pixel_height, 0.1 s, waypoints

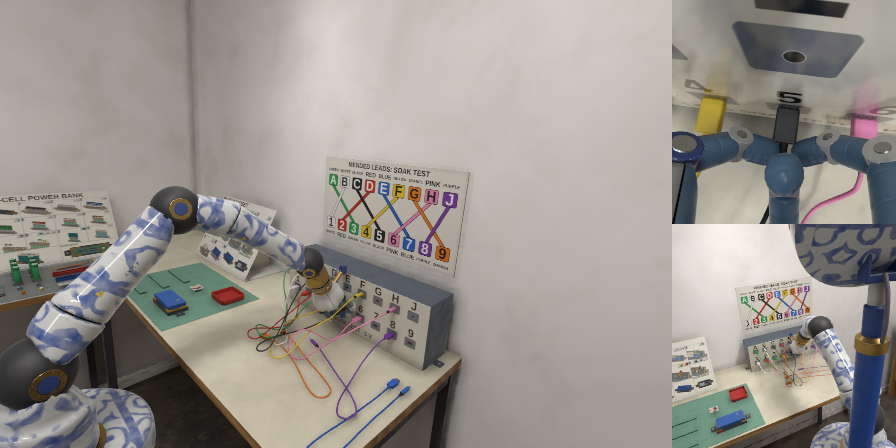R 37 508 932, 34 82 46, 45 29 -84, 15, tips 0 -13 130, 9 9 132, 18 -10 96. Base. Camera 561, 1 24 97, 100 -6 0

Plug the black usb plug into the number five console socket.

R338315053500500500512t500490504i511499504m500500500 B500500500
